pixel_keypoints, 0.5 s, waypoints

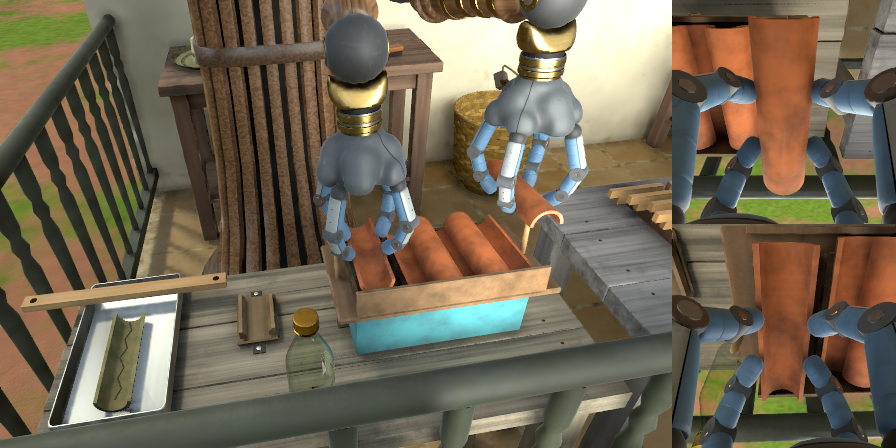R 45 22 756, 7 84 54, 81 27 -52, 56, tips 0 -39 178, 37 6 177, 4 37 177, -38 -6 177. L 288 -53 774, 4 85 53, 58 -45 67, 68, tips 0 44 178, 44 0 178, 0 -44 178, -44 0 178. Camera 655, -3 -80 -60

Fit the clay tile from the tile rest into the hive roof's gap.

R526426508512520502545537515t500510496i486494494m496488495r514506494 L694339499689434493673462506t501486495i482510493m490517493r516491494
